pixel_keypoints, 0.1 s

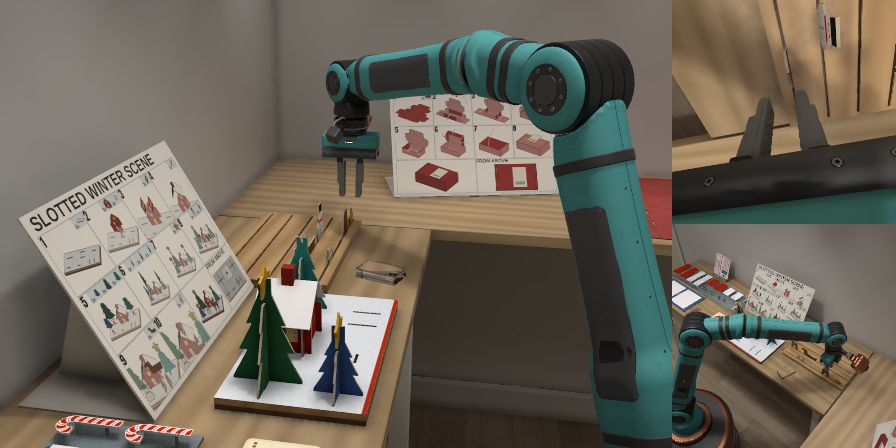R 30 -70 1527, 0 95 32, -98 -6 18, 22. Base. Camera 548, 0 -94 -33

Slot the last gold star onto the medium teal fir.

R515370536524453536504451536 B500500500
